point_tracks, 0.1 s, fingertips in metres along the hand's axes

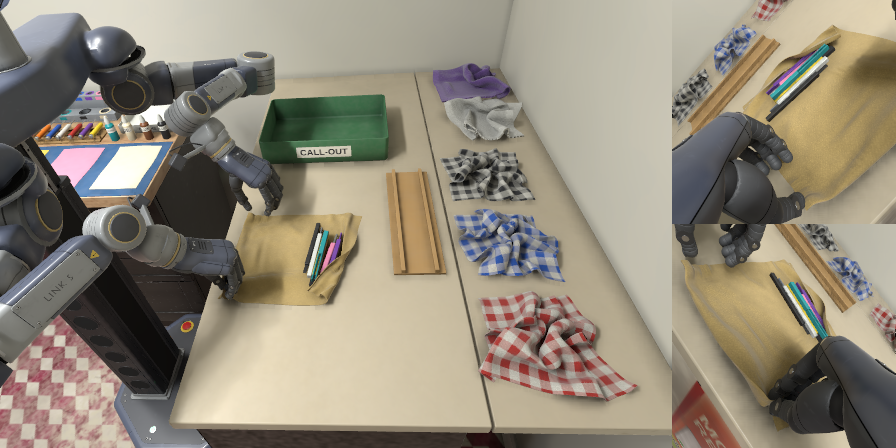R -209 110 785, 7 71 70, 92 -31 23, 0, tips 15 41 125, 22 52 126, 5 49 125, -13 47 122, -28 49 109. L -171 -36 911, 7 72 69, -95 -16 26, 33, tips 15 -23 124, 21 -71 125, 4 -71 125, -12 -71 122, -28 -74 109. Base. Camera 641, -7 -72 -70
0: (206.2, 237.4, 0.701)
1: (219.0, 283.0, 0.783)
2: (229.4, 279.3, 0.787)
3 thumb: (0.015, 0.041, 0.125)
4 index: (0.022, 0.052, 0.126)
5 middle: (0.005, 0.049, 0.125)
6 ring: (-0.013, 0.047, 0.122)
7 little: (-0.028, 0.049, 0.109)
10: (245.2, 161.6, 0.827)
11: (246.3, 204.6, 0.918)
12: (268.0, 208.3, 0.904)
13 thumb: (0.015, -0.023, 0.124)
14 index: (0.021, -0.071, 0.125)
15 middle: (0.004, -0.071, 0.125)
16 ring: (-0.012, -0.071, 0.122)
17 little: (-0.028, -0.074, 0.109)
base: (0.000, 0.000, 0.000)

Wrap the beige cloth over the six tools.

0: (206.1, 237.6, 0.702)
1: (219.0, 283.1, 0.783)
2: (229.4, 279.5, 0.788)
3 thumb: (0.021, 0.080, 0.101)
4 index: (0.019, 0.027, 0.114)
5 middle: (0.005, 0.041, 0.120)
7 little: (-0.027, 0.049, 0.110)
10: (252.6, 158.1, 0.814)
11: (252.9, 201.9, 0.905)
12: (275.2, 205.9, 0.890)
13 thumb: (0.015, -0.022, 0.124)
